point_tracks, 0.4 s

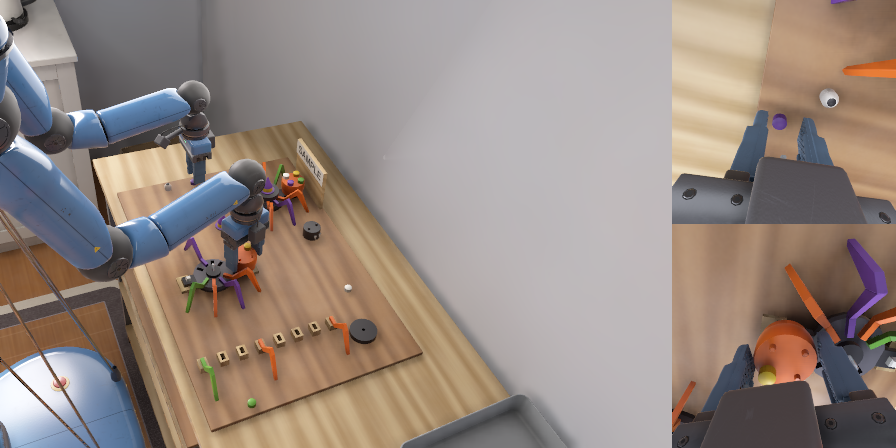R -202 71 1468, -12 73 67, -66 45 -60, 64. L -352 -127 1673, -11 73 67, 49 63 -60, 32. Camera 1119, 12 -73 -67
0: (244.7, 215.2, 1.387)
1: (257.2, 246.3, 1.494)
2: (228.9, 264.7, 1.443)
10: (193.8, 133.3, 1.592)
11: (198.9, 178.7, 1.657)
12: (191.4, 166.5, 1.689)

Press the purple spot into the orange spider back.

0: (244.7, 205.4, 1.367)
1: (257.4, 237.6, 1.473)
2: (228.6, 256.0, 1.422)
10: (193.0, 133.4, 1.596)
11: (198.1, 178.5, 1.661)
12: (190.6, 166.3, 1.693)
